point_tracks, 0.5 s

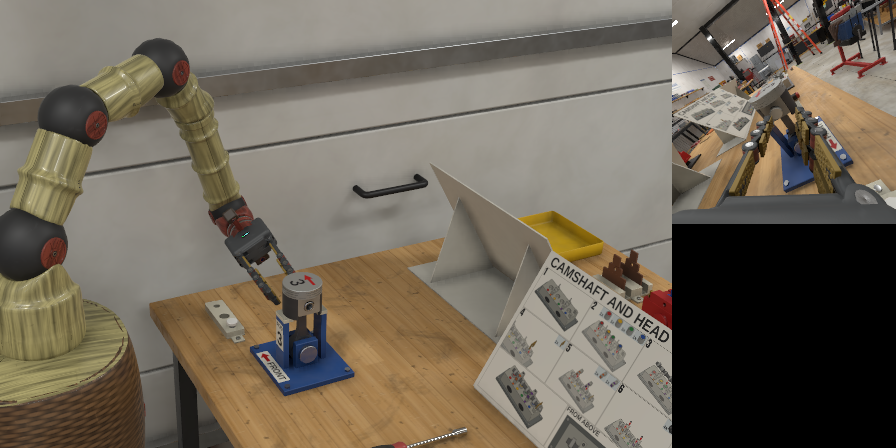R -109 120 1914, 45 54 -71, -82 57 -9, 37. Base. Camera 1092, 2 -90 -44
0: (255.6, 249.6, 1.999)
1: (291.6, 275.4, 1.916)
2: (267.7, 292.1, 1.911)
base: (0.000, 0.000, 0.000)

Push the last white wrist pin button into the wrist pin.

0: (246.8, 238.3, 1.988)
1: (279.2, 275.8, 1.918)
2: (257.1, 292.2, 1.931)
